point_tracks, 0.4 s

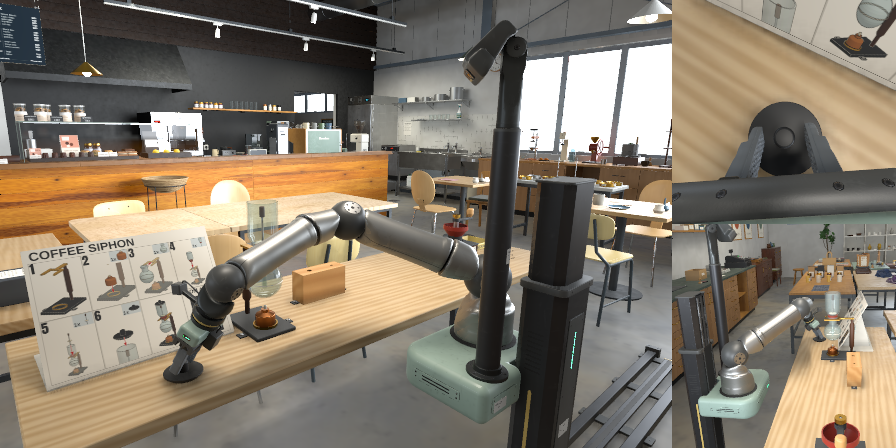R -332 300 951, -49 81 32, 27 -20 94, 42. Base. Camera 525, 1 -98 -21
0: (204.0, 319.9, 0.913)
1: (173.4, 368.2, 0.922)
2: (190.6, 353.9, 0.981)
base: (0.000, 0.000, 0.000)

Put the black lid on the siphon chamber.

0: (204.0, 319.5, 0.913)
1: (178.9, 363.2, 0.940)
2: (185.5, 357.8, 0.962)
